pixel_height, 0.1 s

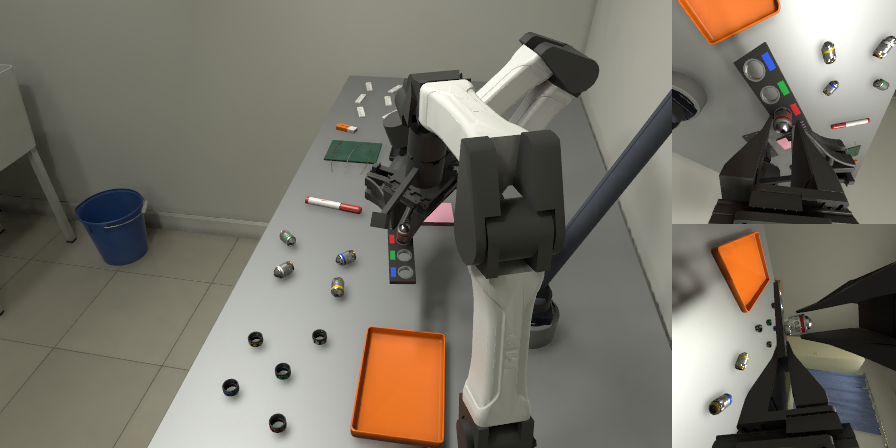R 93 550 747, -46 22 -86, 0 -97 -24, 7. L 93 525 705, 1 97 25, -74 -17 65, 31. Camera 687, -2 59 81, 100 3 0

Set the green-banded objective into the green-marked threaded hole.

R399225137500500500493 L402225169500485496504
